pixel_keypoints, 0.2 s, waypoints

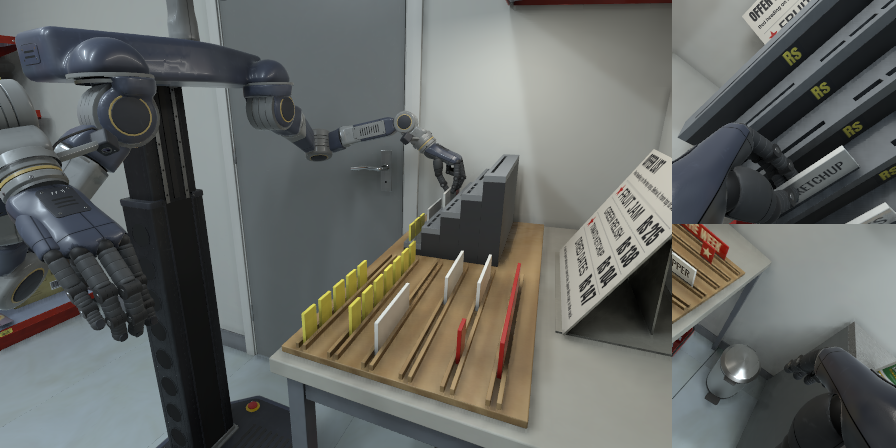R -251 91 428, 3 96 29, 88 11 -46, 96, tips 15 -12 123, 21 106 124, 4 106 125, -13 107 122, -28 104 102. L 338 -105 1146, 17 95 25, -87 3 49, 1, tips 15 -38 124, 24 -55 126, 7 -55 125, -10 -43 55, -22 -42 51. Base. Camera 378, -3 -96 -29

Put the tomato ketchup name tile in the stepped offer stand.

R250463500 L610387502611448499615447503t501488496i498507497m499505498r500500500l500500500 B500500500
